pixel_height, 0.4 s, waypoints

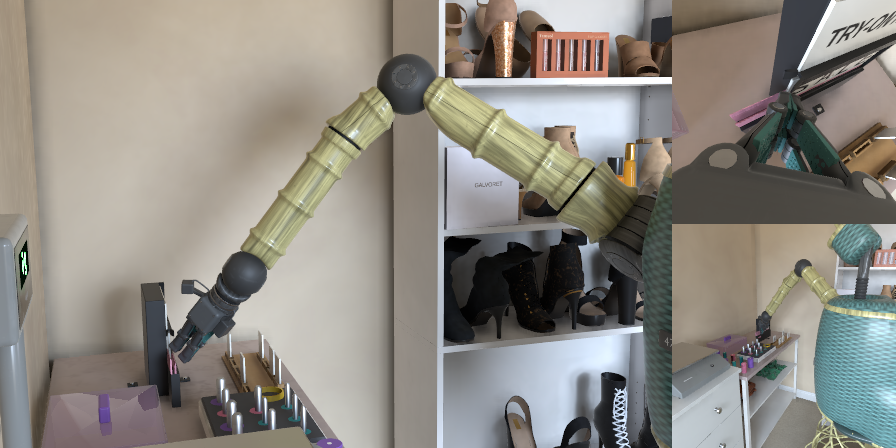R -322 500 1627, -61 74 29, 43 1 90, 0. Base. Camera 605, 0 15 99, 100 1 0

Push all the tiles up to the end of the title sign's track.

R181346105 B500500500
